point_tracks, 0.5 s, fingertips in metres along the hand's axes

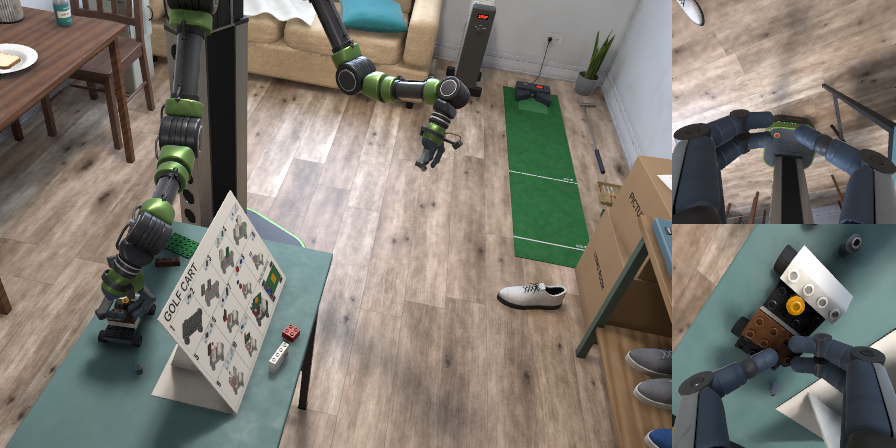R -479 214 1355, -12 76 64, 77 -33 54, 11, tips 0 -15 129, 12 13 130, -12 14 130. L 271 -167 1763, -10 76 64, -57 48 -66, 20, tips 0 19 129, 12 -18 131, -12 -18 131. Base. Camera 1142, 10 -76 -64
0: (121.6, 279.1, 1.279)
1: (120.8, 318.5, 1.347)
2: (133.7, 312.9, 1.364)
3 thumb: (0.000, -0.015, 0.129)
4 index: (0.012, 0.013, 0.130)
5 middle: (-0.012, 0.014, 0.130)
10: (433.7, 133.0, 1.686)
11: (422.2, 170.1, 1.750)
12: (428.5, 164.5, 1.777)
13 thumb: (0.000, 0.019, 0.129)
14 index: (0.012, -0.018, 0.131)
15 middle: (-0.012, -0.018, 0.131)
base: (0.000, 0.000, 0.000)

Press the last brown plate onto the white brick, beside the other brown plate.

0: (126.0, 281.4, 1.290)
1: (124.7, 319.2, 1.360)
2: (133.0, 315.9, 1.371)
3 thumb: (0.000, 0.005, 0.115)
4 index: (0.012, -0.003, 0.121)
5 middle: (-0.012, -0.001, 0.121)
10: (433.7, 133.0, 1.686)
11: (422.1, 170.2, 1.749)
12: (428.5, 164.6, 1.776)
